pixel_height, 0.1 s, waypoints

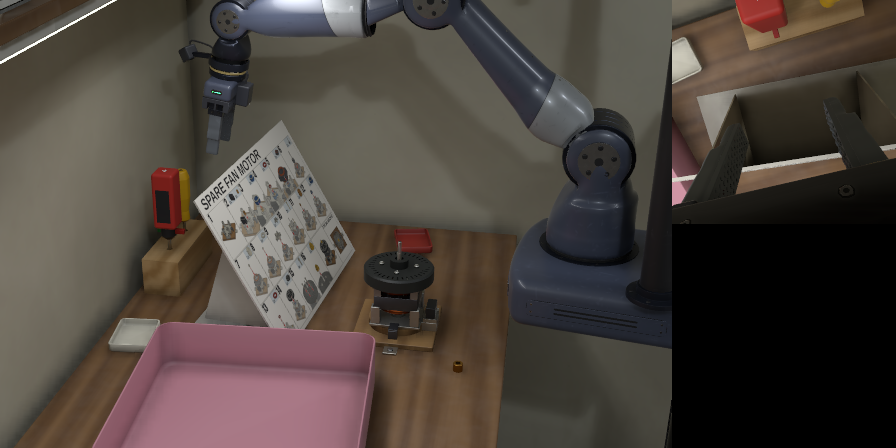R -206 619 1742, -17 99 3, 19 0 98, 62. Base. Camera 912, 0 41 91, 100 0 0

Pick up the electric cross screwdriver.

R207142288500500501500 B500500500
